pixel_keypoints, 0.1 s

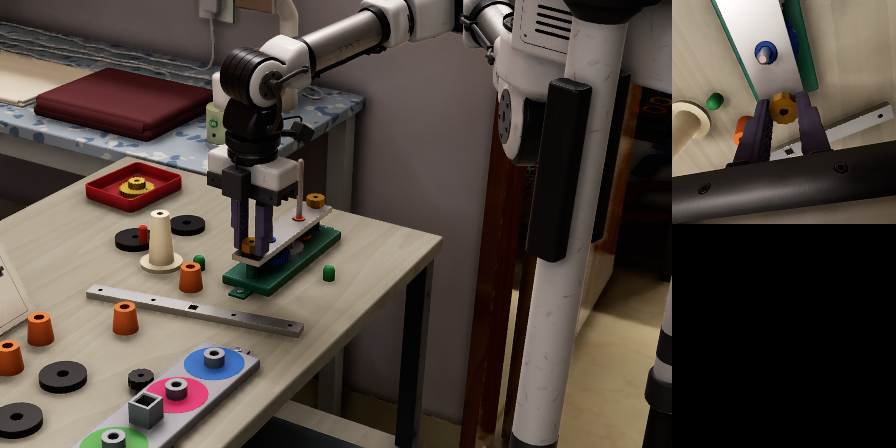R -110 23 1463, -4 90 43, 84 26 -47, 23. Base. Camera 716, 4 -90 -43

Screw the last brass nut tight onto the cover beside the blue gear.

R416396500409520496421527503
